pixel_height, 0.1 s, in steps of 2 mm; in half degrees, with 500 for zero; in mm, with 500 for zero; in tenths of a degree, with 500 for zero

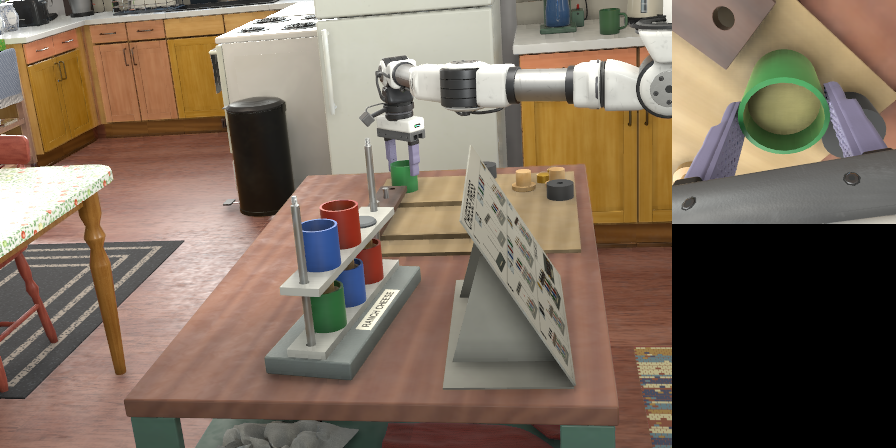R 97 582 2111, 0 100 0, -64 0 77, 61. Base. Camera 1501, -3 31 95, 99 10 0

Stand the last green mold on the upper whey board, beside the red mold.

R402165463500500500497 B500500500
